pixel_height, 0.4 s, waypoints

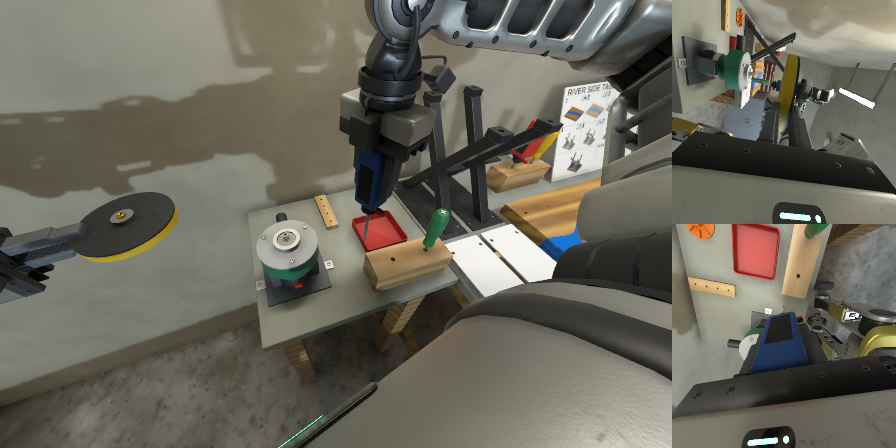R 59 220 284, 0 100 0, 68 0 -74, 42. L -353 242 193, 90 0 43, 0 -100 0, 13. Base. Head -30 48. Camera 502, 0 74 67, 100 0 0

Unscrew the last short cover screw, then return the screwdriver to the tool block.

R409203240500548500490 L079237260500500500487 B500500500
